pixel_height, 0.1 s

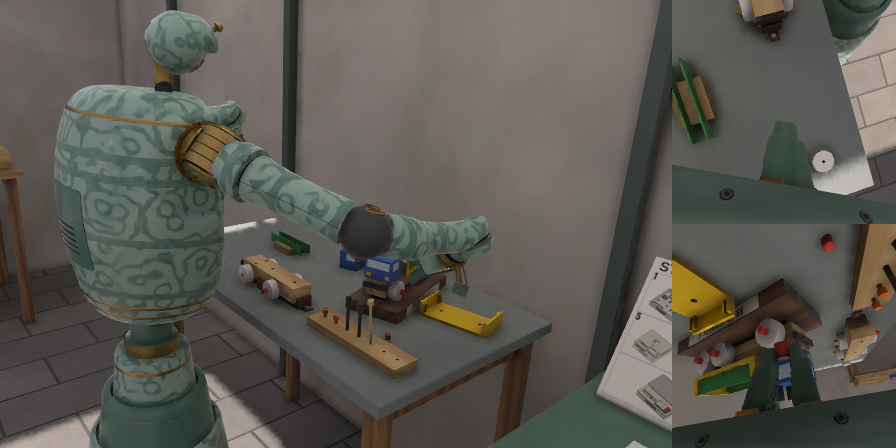R 211 519 1220, -38 71 59, -84 0 -54, 13. L -300 436 1706, 6 94 -34, -99 0 -16, 0. Base. Camera 658, 1 31 95, 100 -4 0

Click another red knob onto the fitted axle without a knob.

R417272151500500500487 L231183222 B500500500
